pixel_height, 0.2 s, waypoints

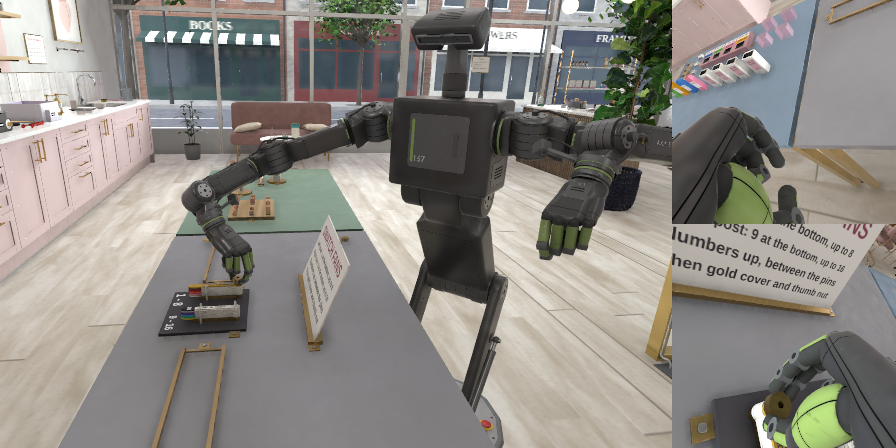R -236 497 1043, 0 100 0, 86 0 -52, 18, tips 15 30 124, 24 62 125, 6 63 125, -10 40 65, -21 39 59. L 371 294 707, 0 100 -1, 74 1 68, 8, tips 17 -30 107, 18 -64 108, 7 -43 74, -10 -40 66, -22 -39 60. Base. Camera 561, 1 32 95, 100 -2 0

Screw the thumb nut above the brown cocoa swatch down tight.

R237276063500500500483t503525490i498489496m499488494r500500498l501500498 L552258267500500500499t500500500i500500500m500500500r500500500l501500500
